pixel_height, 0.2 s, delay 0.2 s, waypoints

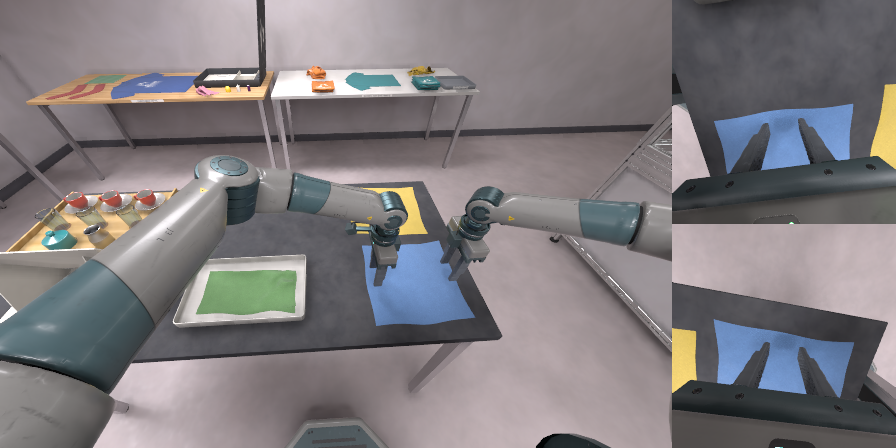R 348 641 434, 0 100 0, 9 0 -100, 52. L 120 641 416, 0 100 0, -9 0 100, 53. Base. Camera 679, 0 71 70, 100 0 0

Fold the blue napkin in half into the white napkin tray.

R446271020500500500500 L374276020500500500500 B501500500
